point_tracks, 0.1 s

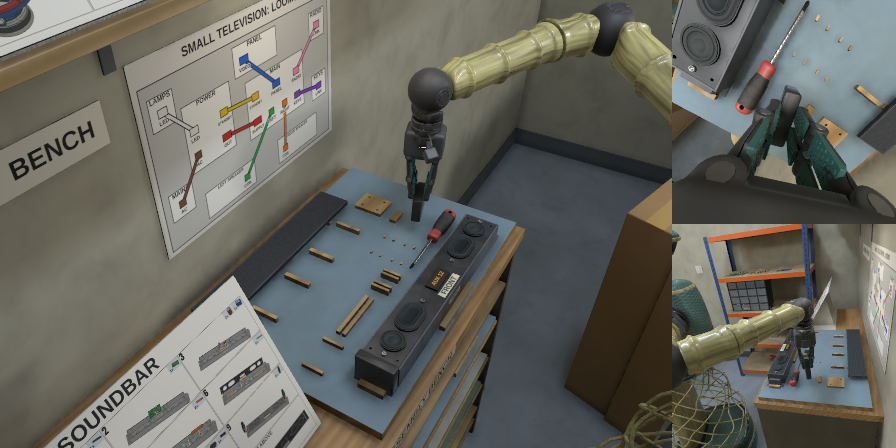R 185 -81 1341, 0 79 62, -97 -15 20, 20. Base. Camera 897, -1 -78 -62
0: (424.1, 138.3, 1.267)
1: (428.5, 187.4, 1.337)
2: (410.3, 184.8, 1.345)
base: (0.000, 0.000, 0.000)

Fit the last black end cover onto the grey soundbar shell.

0: (435.3, 132.7, 1.253)
1: (437.5, 181.5, 1.327)
2: (423.0, 181.3, 1.328)
